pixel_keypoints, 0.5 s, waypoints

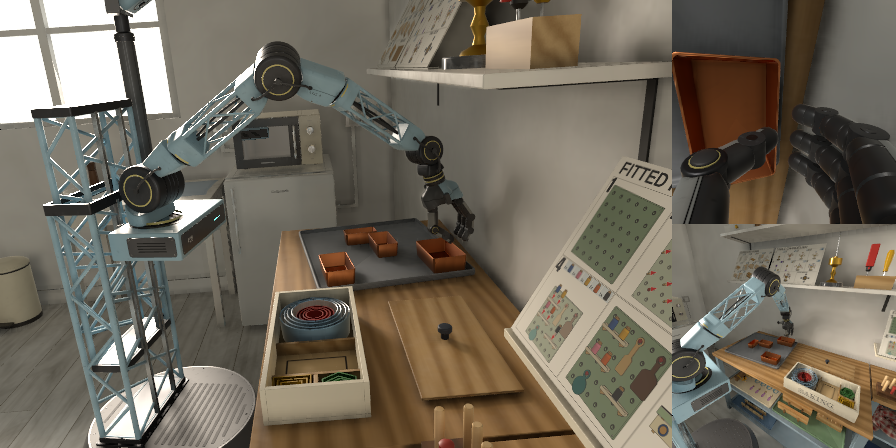R 357 30 1524, 39 86 33, 90 -42 4, 12, tips 0 -19 175, 30 17 178, 0 17 178, -30 17 178. Camera 604, -6 -95 -30

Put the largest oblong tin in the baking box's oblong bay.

R604480507611535508623526508t500500500i500501500m500500500r500500500
